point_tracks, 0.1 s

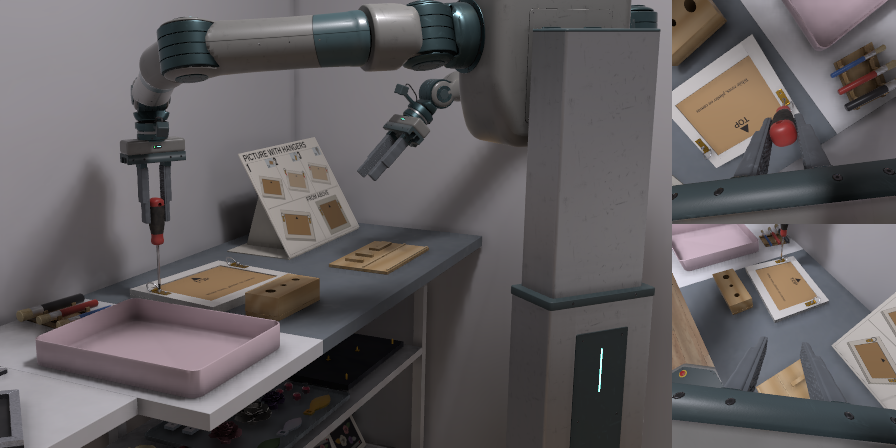R 79 -124 2157, -65 75 -13, -41 -19 89, 50. L -385 -17 1921, 0 98 21, -83 12 -55, 33. Base. Camera 580, 0 -98 -21
0: (399.8, 134.6, 2.173)
1: (374.5, 173.5, 2.126)
2: (361.7, 169.5, 2.188)
10: (152.5, 159.5, 1.896)
11: (143.3, 216.7, 1.907)
12: (166.4, 213.9, 1.935)
base: (0.000, 0.000, 0.000)

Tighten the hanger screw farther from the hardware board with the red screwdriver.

0: (399.6, 134.5, 2.173)
1: (374.3, 173.6, 2.126)
2: (361.5, 169.6, 2.188)
10: (153.0, 161.7, 1.896)
11: (150.5, 217.4, 1.921)
12: (159.9, 217.5, 1.921)
